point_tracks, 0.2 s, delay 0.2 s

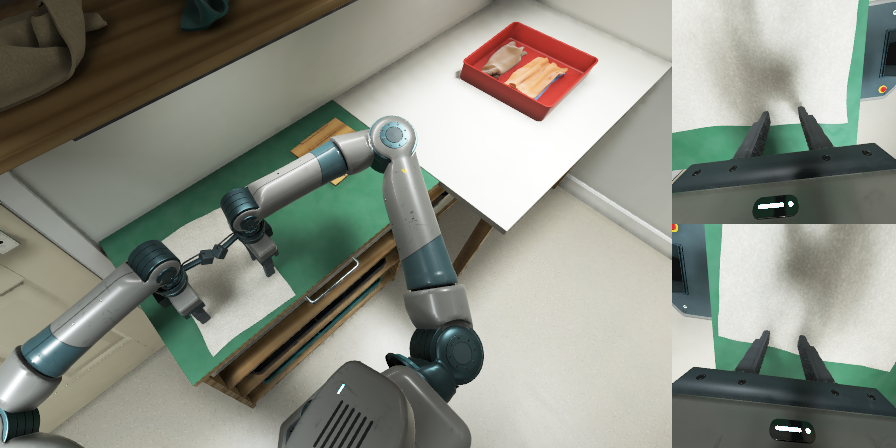R -192 103 977, -1 52 86, -67 -64 38, 53. L -339 208 913, -1 52 86, 67 64 -38, 53. Base. Camera 903, 0 -52 -85
0: (253.5, 240.7, 0.874)
1: (270.0, 272.1, 0.963)
2: (253.5, 253.2, 0.991)
10: (179.5, 290.0, 0.810)
11: (204.6, 318.8, 0.899)
12: (188.8, 297.2, 0.927)
base: (0.000, 0.000, 0.000)

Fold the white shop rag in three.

0: (253.6, 241.4, 0.876)
1: (270.2, 272.7, 0.965)
2: (253.7, 253.8, 0.993)
10: (179.6, 290.5, 0.812)
11: (204.6, 319.2, 0.901)
12: (188.8, 297.6, 0.928)
